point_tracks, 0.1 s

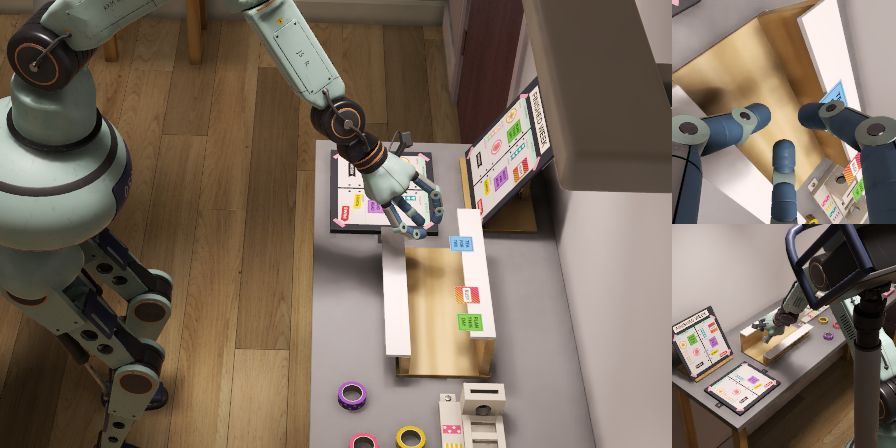R 151 -3 1918, 59 67 46, 40 25 -88, 24, tips 0 -20 146, 17 10 147, -18 10 147. Base. Camera 1467, 4 -71 -70
0: (383.2, 173.2, 1.864)
1: (417.1, 218.3, 1.938)
2: (429.1, 224.6, 1.899)
3: (0.000, -0.020, 0.146)
4: (0.017, 0.010, 0.147)
5: (-0.018, 0.010, 0.147)
base: (0.000, 0.000, 0.000)

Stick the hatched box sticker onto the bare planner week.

0: (380.6, 201.2, 1.829)
1: (422.1, 240.6, 1.902)
2: (432.9, 248.1, 1.862)
4: (0.017, 0.010, 0.146)
5: (-0.017, 0.009, 0.147)
